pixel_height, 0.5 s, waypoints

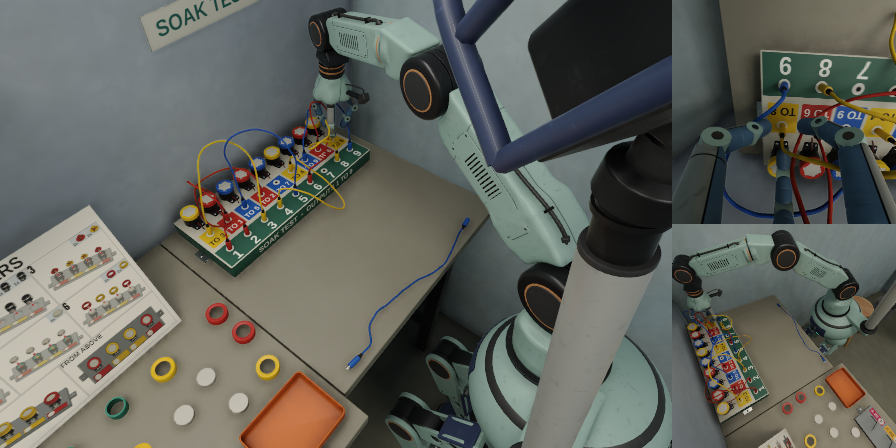R -23 690 922, 0 100 1, -92 0 -40, 36, tips 0 -25 146, 23 13 146, -24 13 147. Base. Camera 781, -2 76 65, 100 3 0

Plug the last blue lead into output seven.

R333122101500500500501i501501500m500500500 B500500500
